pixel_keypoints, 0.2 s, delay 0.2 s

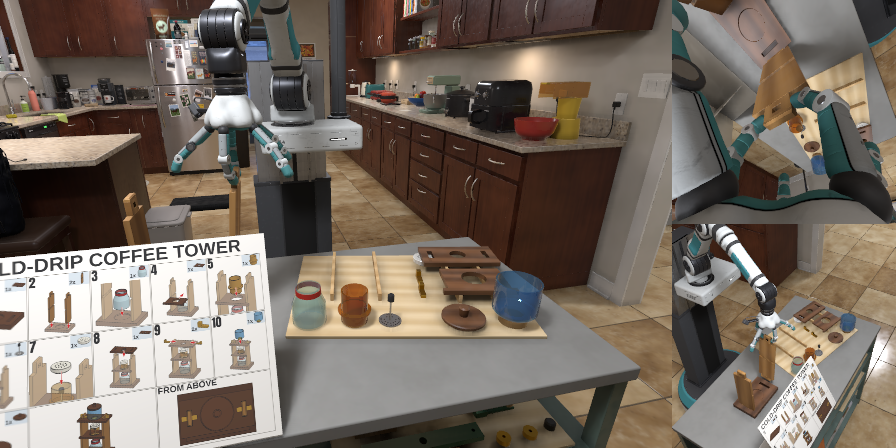R -191 -101 765, 2 93 38, 99 -6 11, 158, tips 0 -118 127, 25 -9 148, 69 95 129, -69 95 129, -25 -9 148. Base. Camera 502, -2 -93 -37

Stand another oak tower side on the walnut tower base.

R391341505353438497443429512i485501494m500500500r500500500l514501494
